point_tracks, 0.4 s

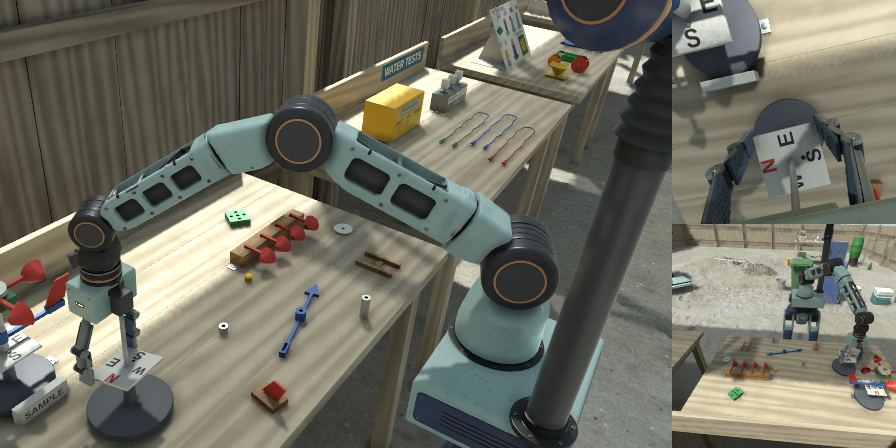R -397 234 1118, -12 84 53, 46 -43 78, 89. Base. Camera 919, 9 -85 -52
0: (103.1, 303.6, 1.054)
1: (84.1, 375.6, 1.076)
2: (130.1, 339.0, 1.160)
base: (0.000, 0.000, 0.000)

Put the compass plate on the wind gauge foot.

0: (107.9, 300.9, 1.061)
1: (87.3, 366.0, 1.095)
2: (138.4, 341.0, 1.157)
